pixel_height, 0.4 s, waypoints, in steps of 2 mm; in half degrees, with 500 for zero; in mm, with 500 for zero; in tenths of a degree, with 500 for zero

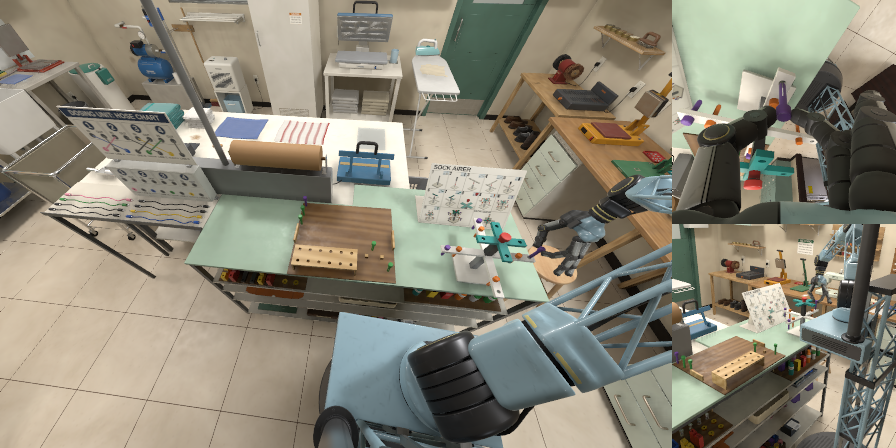R 772 735 423, -32 94 -10, 21 -4 -98, 14, tips 0 -21 175, 30 101 175, 0 17 178, -30 95 176. Base. Camera 1847, 0 81 59, 100 0 0

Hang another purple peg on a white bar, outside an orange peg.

R534253535500500500486t500510496i500506496m500484494 B500500500
